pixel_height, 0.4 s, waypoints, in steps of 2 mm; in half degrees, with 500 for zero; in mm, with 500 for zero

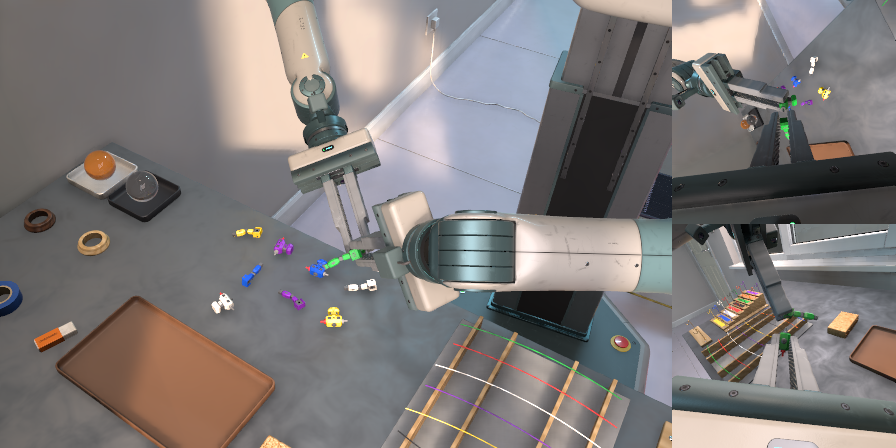R 32 668 636, 25 35 -90, -93 34 -13, 15. L 37 634 591, -38 68 63, 35 74 -58, 13. Camera 1583, 0 70 71, 100 0 0

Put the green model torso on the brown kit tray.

R358244457500500500485 L365249472500500500487
